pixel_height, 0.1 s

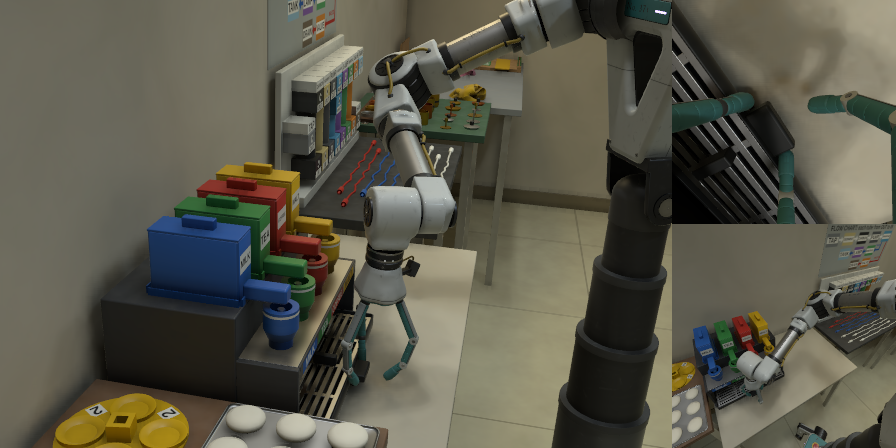R 80 712 1108, -6 100 1, 28 3 -96, 57, tips 0 -37 199, 27 16 198, -31 20 199. Base. Camera 742, 1 37 93, 100 -3 0

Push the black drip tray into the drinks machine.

R363369030500500500528t500486500i514508501m484506500 B500500500
